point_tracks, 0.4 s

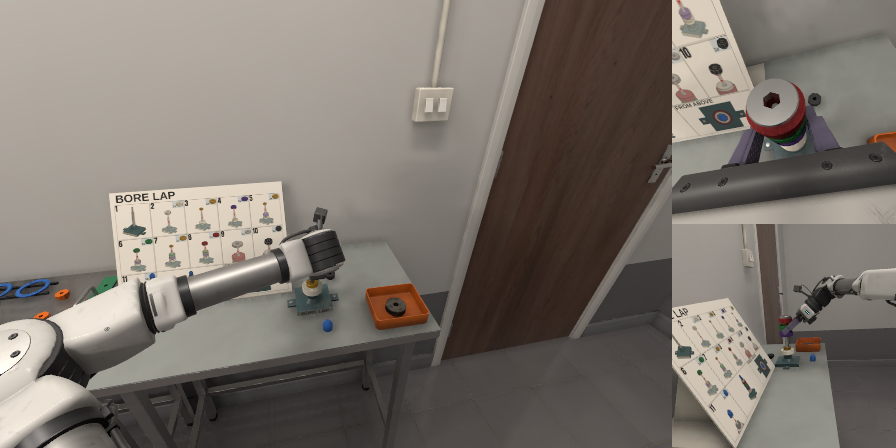R -60 89 687, -16 19 97, 98 -11 18, 50. Base. Camera 552, 0 -87 -50
0: (314.8, 256.1, 0.571)
1: (295.5, 261.9, 0.680)
2: (324.4, 258.0, 0.693)
base: (0.000, 0.000, 0.000)

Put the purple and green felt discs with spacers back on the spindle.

0: (315.4, 269.7, 0.588)
1: (298.5, 272.9, 0.698)
2: (322.7, 269.5, 0.709)
